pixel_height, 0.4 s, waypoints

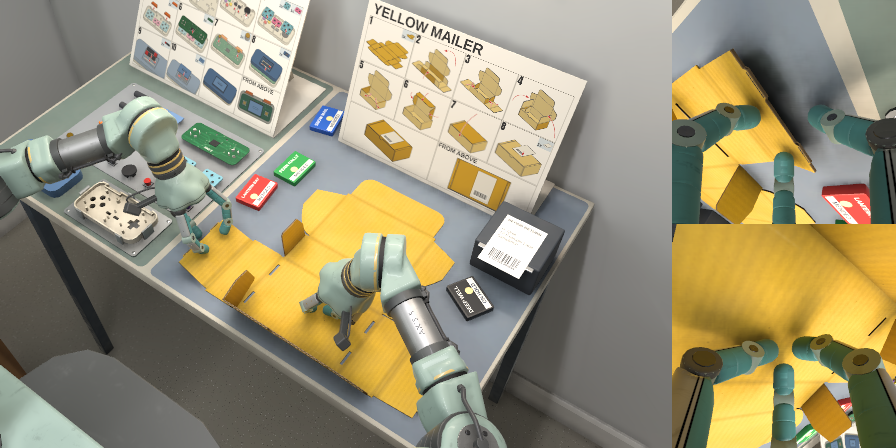R -25 994 634, -38 88 28, -73 -47 50, 15, tips 0 -14 145, 14 8 147, -14 8 147. L -234 985 774, 30 93 -21, -76 36 54, 44, tips 0 30 147, 26 -15 147, -26 -15 147. Base. Camera 1015, 0 78 63, 100 0 0

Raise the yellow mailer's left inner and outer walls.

R321306010499500500514t500479507i500500500m500500500 L217240033499500500501t500500500i500500500m500500500 B500500500
